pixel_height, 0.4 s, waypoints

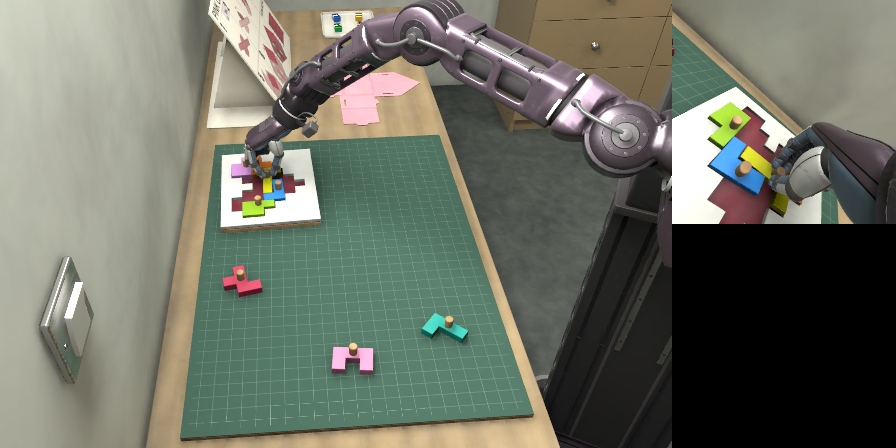R -138 745 983, 2 100 -1, -100 2 -6, 6, tips 13 28 104, 20 46 105, 5 47 105, -9 34 52, -18 33 47. Base. Camera 788, 0 67 74, 100 1 0

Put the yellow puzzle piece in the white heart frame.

R265169047500500500516t500493500i501510500m500509500r500500501l500500500 B500500500
